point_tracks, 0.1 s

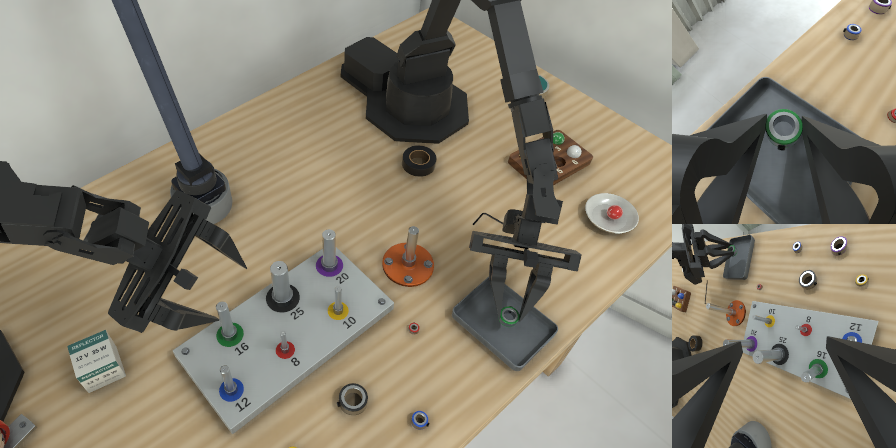R -133 75 694, 58 40 70, -46 88 -13, 66. L 254 126 866, -17 98 14, -97 -19 15, 27. Camera 807, 0 -62 -79
0: (137.0, 249.1, 0.609)
1: (238.6, 254.8, 0.699)
2: (203.2, 320.7, 0.688)
10: (527.3, 229.1, 0.849)
11: (493.2, 306.0, 0.869)
12: (525.9, 312.8, 0.862)

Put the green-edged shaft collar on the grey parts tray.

0: (137.0, 249.0, 0.609)
1: (238.7, 254.7, 0.699)
2: (203.3, 320.6, 0.688)
10: (527.3, 229.5, 0.849)
11: (494.6, 306.6, 0.869)
12: (524.5, 312.9, 0.863)
